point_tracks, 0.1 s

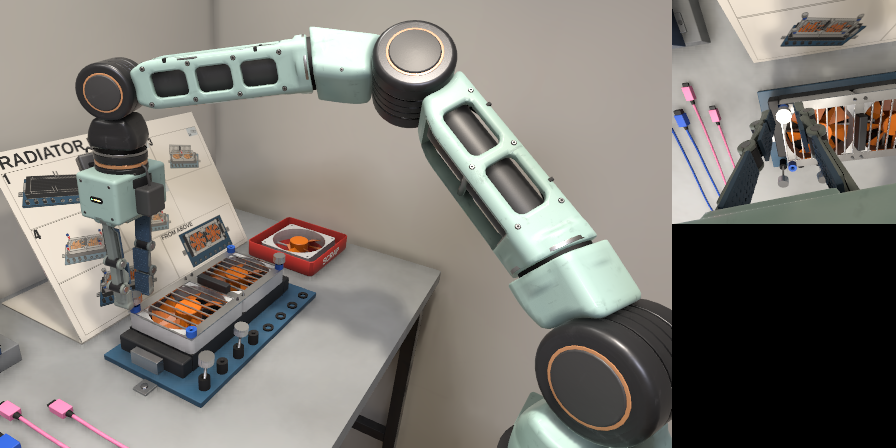R -291 91 694, -10 90 42, 33 -37 87, 29. Base. Camera 505, 9 -90 -42
0: (125.5, 209.7, 0.644)
1: (120.4, 294.6, 0.673)
2: (144.3, 277.9, 0.716)
base: (0.000, 0.000, 0.000)

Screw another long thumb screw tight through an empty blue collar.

0: (125.4, 210.0, 0.644)
1: (123.1, 295.6, 0.672)
2: (141.4, 277.6, 0.717)
